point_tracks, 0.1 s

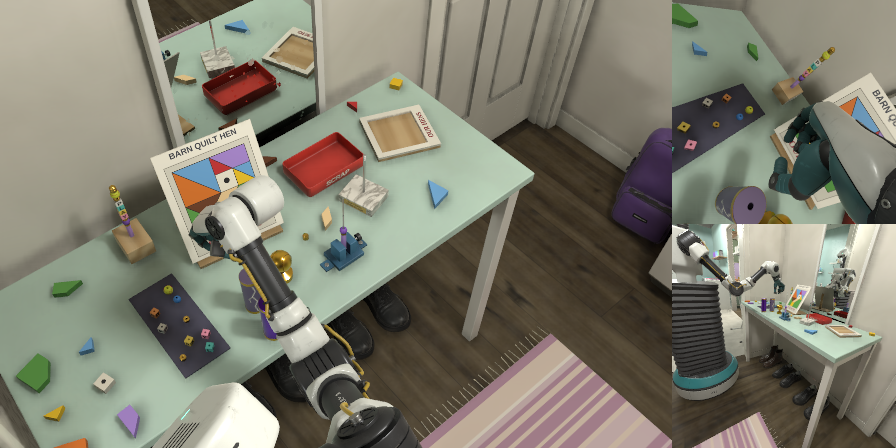R -228 57 1340, 2 62 78, -89 -35 30, 12, tips 17 27 106, 18 64 107, 6 43 74, -10 40 65, -21 39 59. Base. Camera 2019, -2 -62 -78
0: (207.3, 212.9, 1.246)
1: (224.3, 255.2, 1.335)
2: (210.6, 249.3, 1.344)
3: (0.017, 0.027, 0.106)
4: (0.018, 0.064, 0.107)
5: (0.006, 0.043, 0.074)
6: (-0.010, 0.040, 0.065)
7: (-0.021, 0.039, 0.059)
base: (0.000, 0.000, 0.000)

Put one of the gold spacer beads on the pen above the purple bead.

0: (189.5, 236.5, 1.257)
1: (207.9, 276.4, 1.347)
2: (193.7, 271.4, 1.355)
3: (0.017, 0.028, 0.106)
4: (0.017, 0.064, 0.108)
5: (0.006, 0.043, 0.075)
6: (-0.010, 0.040, 0.066)
7: (-0.020, 0.039, 0.060)
